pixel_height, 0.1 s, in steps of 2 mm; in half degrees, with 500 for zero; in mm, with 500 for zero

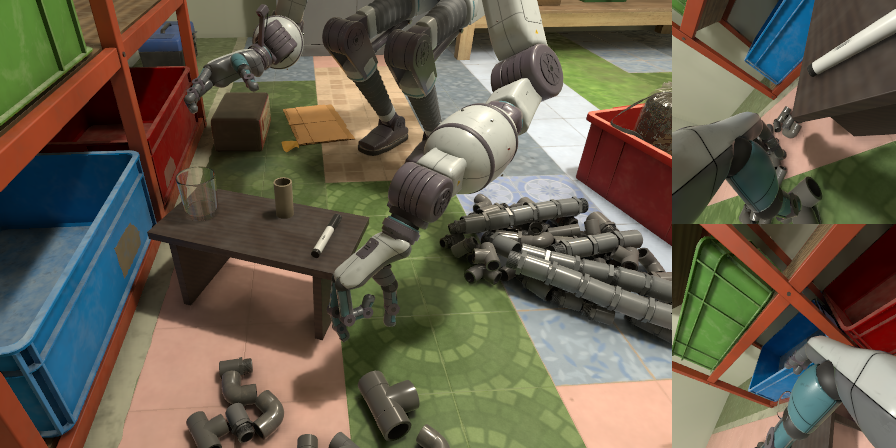R -250 370 1024, 9 19 -98, -97 22 -4, 119, tips 21 -14 152, 30 130 154, 6 130 155. L 53 634 592, 13 95 -29, 93 -1 38, 44, tips 22 -14 153, 21 -102 155, 9 -54 93. Camera 783, 0 58 82, 100 0 0

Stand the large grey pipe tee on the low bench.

R221092206 L368339059503500502499t500499500i500501500m500500500
